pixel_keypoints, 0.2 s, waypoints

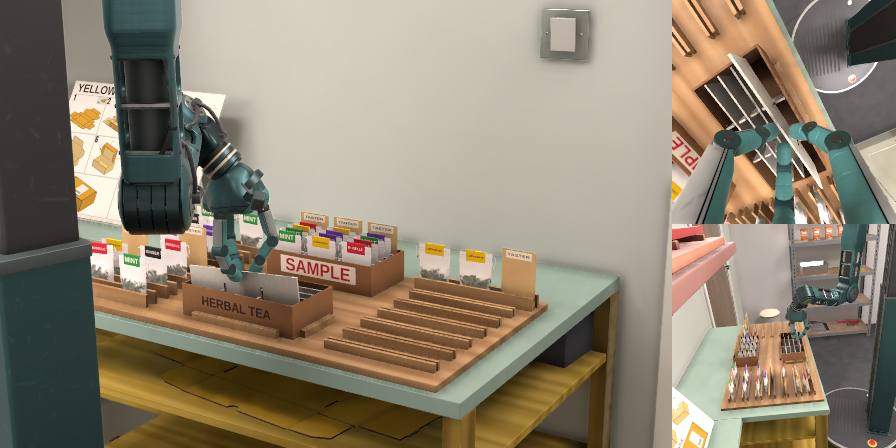R -142 68 1698, 8 97 23, -100 6 7, 16, tips 0 -16 153, 14 8 153, -14 8 153. Base. Camera 614, -1 -96 -27

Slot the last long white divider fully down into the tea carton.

R400450500415565500399566499t500505500i495497500m505497500 B500500500
